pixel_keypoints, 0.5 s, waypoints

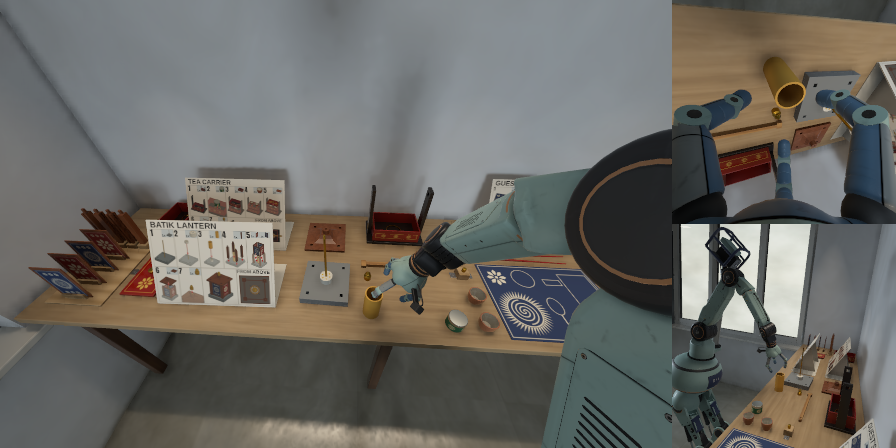R 153 185 665, -30 56 77, -81 -58 11, 81, tips 0 -49 146, 42 24 147, -42 24 147. Base. Head 3 41. Camera 1551, 0 -75 -66

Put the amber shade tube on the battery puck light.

R576578526568618521537585518t500500500i500500500m500501500 B500500500
